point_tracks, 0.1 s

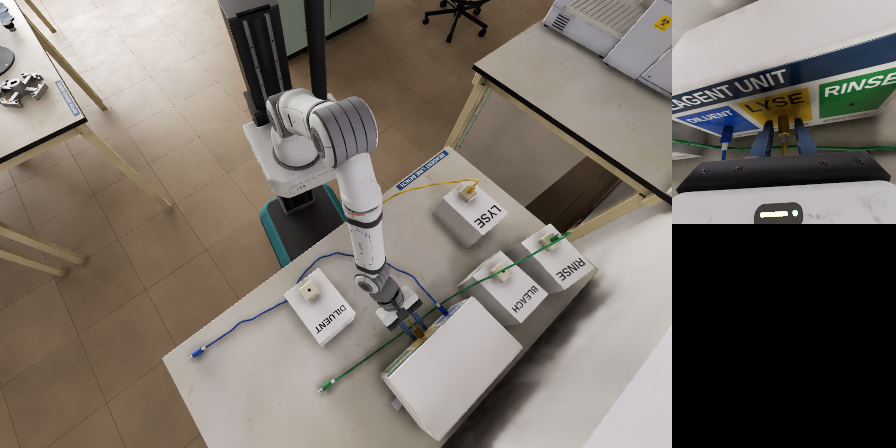R 220 290 814, 59 73 34, -76 64 -7, 30. Base. Camera 927, 0 -42 -91
0: (393.0, 301.1, 0.772)
1: (422.7, 323.4, 0.815)
2: (409.1, 335.5, 0.812)
base: (0.000, 0.000, 0.000)

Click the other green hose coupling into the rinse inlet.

0: (393.0, 301.1, 0.772)
1: (423.1, 323.1, 0.816)
2: (408.7, 336.0, 0.812)
